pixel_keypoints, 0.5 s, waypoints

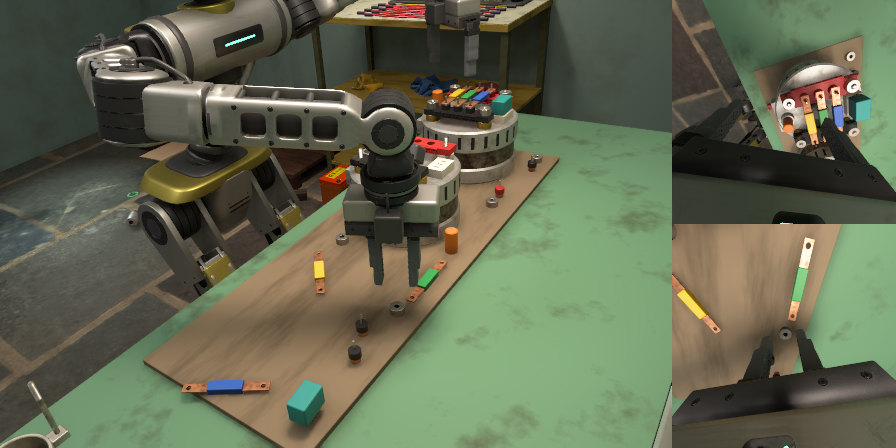R 78 65 718, 10 85 52, 97 2 -22, 34. L 220 -308 1058, 10 85 51, 39 44 -81, 110. Base. Camera 1338, -10 -85 -52

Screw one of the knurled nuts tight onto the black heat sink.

R554485505538603502579603508 L614159500
